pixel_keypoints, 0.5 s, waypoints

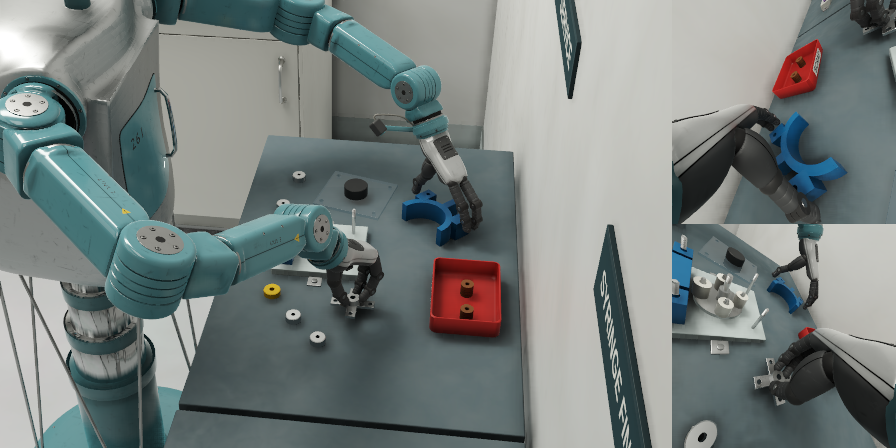R 26 115 1546, 0 80 60, 80 -37 48, 14, tips 15 33 123, 23 63 125, 6 62 124. L 190 -27 1736, -1 80 60, -61 -48 63, 96, tips 15 23 117, 21 -117 118, 4 -117 119. Base. Camera 1062, 0 -80 -61

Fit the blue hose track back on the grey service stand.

R499416513493511515503504510t501514496i499491497m500493498 L609392500t500500500i500500500m500499500
